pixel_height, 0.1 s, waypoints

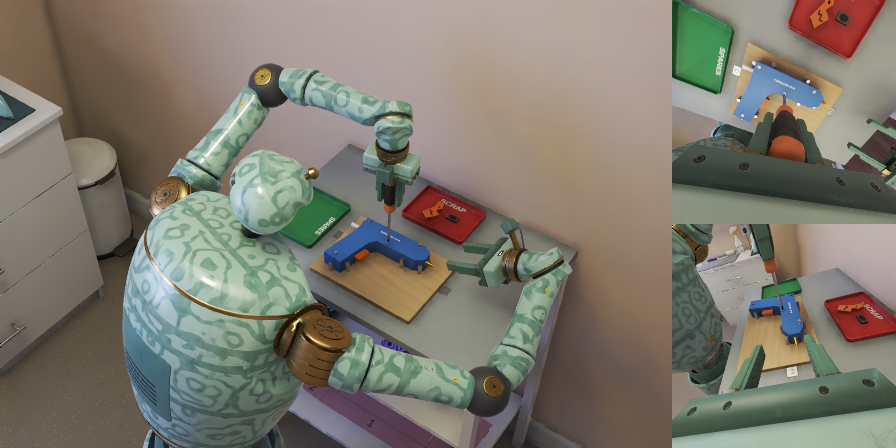R 260 1391 1311, -73 41 55, 60 1 80, 56. L 111 1318 1418, 0 100 0, 90 0 -44, 30. Base. Camera 1514, 0 70 71, 100 0 0

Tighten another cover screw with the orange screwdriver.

R460256122499500501500 L388197192499582500470 B500500500
